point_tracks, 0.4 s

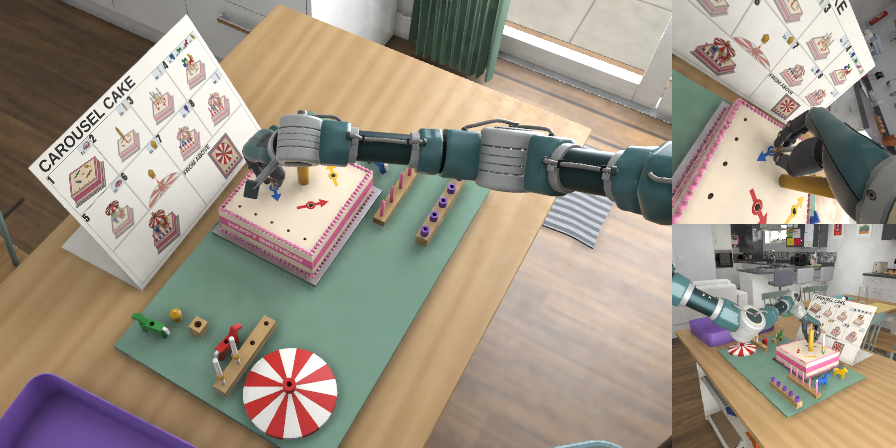R -116 -84 1305, 14 45 88, -75 -53 39, 6, tips 15 35 124, 24 55 125, 6 57 126, -10 42 56, -22 42 51. Base. Camera 1143, 0 -57 -82
0: (255.6, 140.5, 1.199)
1: (276.5, 180.3, 1.300)
2: (266.3, 173.2, 1.310)
3: (0.015, 0.035, 0.124)
4: (0.024, 0.055, 0.125)
5: (0.006, 0.057, 0.126)
6: (-0.010, 0.042, 0.056)
7: (-0.022, 0.042, 0.051)
base: (0.000, 0.000, 0.000)

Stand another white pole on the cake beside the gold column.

0: (255.5, 141.6, 1.201)
1: (275.3, 180.4, 1.303)
2: (267.4, 174.9, 1.311)
3: (0.015, 0.042, 0.123)
4: (0.024, 0.052, 0.124)
5: (0.006, 0.053, 0.124)
